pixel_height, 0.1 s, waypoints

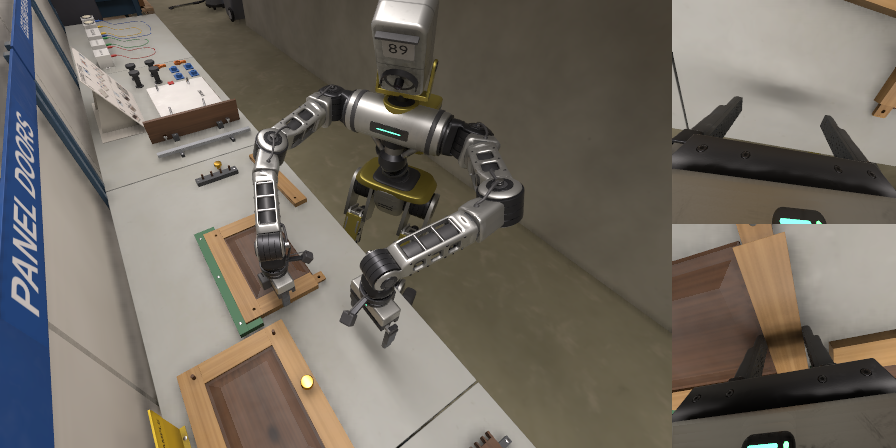R -141 797 476, 1 100 1, 54 0 -84, 49. L 88 712 353, 0 100 0, -54 0 84, 110. Base. Camera 825, 1 73 68, 100 -1 0

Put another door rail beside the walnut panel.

R280293027499499501509 L369320113500501500500 B500500500
